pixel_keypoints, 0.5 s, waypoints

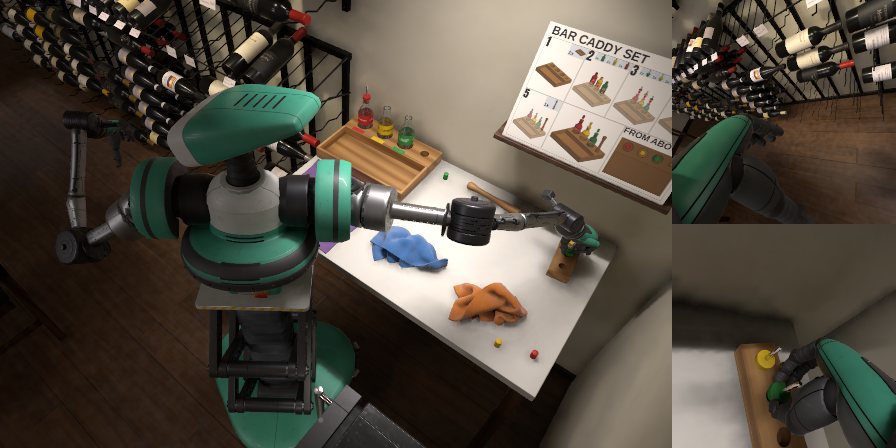R 682 74 1381, 0 63 78, 97 -20 16, 19, tips 15 31 124, 23 65 125, 4 65 125, -10 41 57, -21 40 52. L -650 -226 1458, 1 64 77, -3 77 -64, 96, tips 15 12 123, 21 -106 124, 4 -106 125, -13 -107 122, -28 -104 102. Base. Camera 1169, -1 -64 -77

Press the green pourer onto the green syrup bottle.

R752489485730530487738527485t503536483i497479492m501482491r499501499l500501499 L275342500
